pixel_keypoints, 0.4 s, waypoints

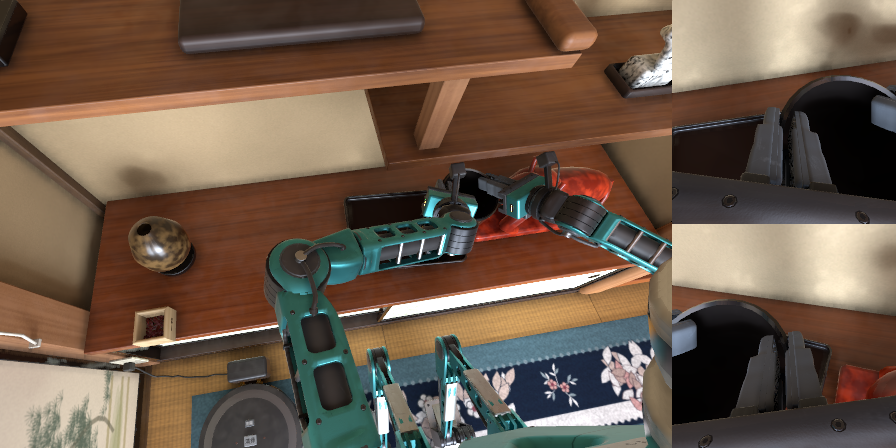R 347 -97 777, -43 -39 81, 86 -47 22, 11. L 243 -83 768, 17 -47 87, 97 22 -6, 10. Camera 944, 2 -44 -90

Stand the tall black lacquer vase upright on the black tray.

R691453514636440511654425520 L610470516616444515591436519
